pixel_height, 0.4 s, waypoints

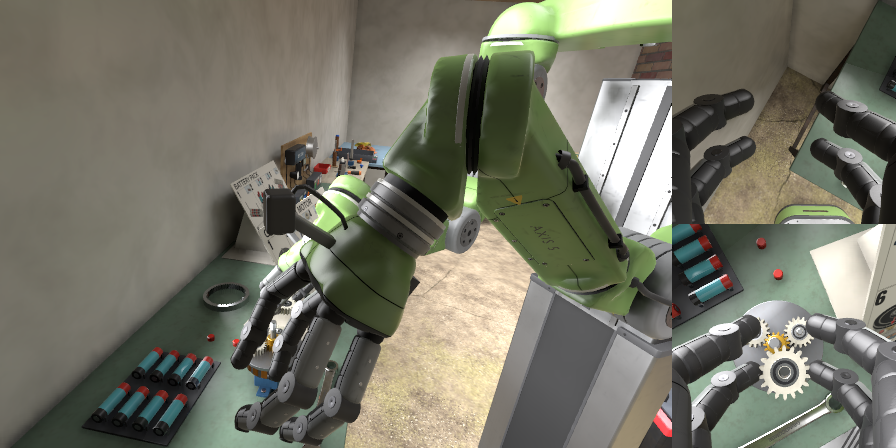R -75 375 573, -42 85 32, 60 0 80, 29, tips 18 -23 147, 18 22 146, -18 24 147, -18 -24 147. L -36 217 205, -54 82 -18, -32 0 95, 39, tips 19 28 146, 18 -28 147, -18 -28 147, -18 28 146. Base. Camera 564, 3 36 93, 100 -8 0

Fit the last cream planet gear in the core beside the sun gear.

R279327125500496501499t500500500i500500500m500479493r500520493 L268385347t500500500i500500500m500500501r500500500 B500500500
